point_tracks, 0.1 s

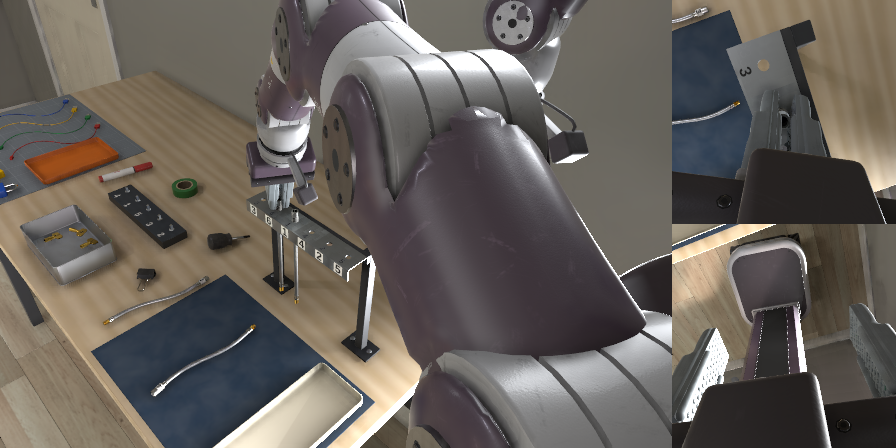R 168 -15 605, -4 79 61, 80 -35 49, 94. L -95 -43 838, -13 51 85, 96 -14 24, 10. Camera 738, 4 -79 -61
0: (500.6, 117.2, 0.532)
1: (443.5, 227.0, 0.577)
2: (507.3, 194.6, 0.633)
10: (280.4, 150.6, 0.737)
11: (286.1, 195.8, 0.842)
12: (268.2, 198.2, 0.835)

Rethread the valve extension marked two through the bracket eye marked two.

0: (500.6, 117.2, 0.532)
1: (443.4, 227.0, 0.577)
2: (507.2, 194.6, 0.633)
10: (280.0, 126.3, 0.713)
11: (283.0, 176.2, 0.817)
12: (270.6, 177.7, 0.813)
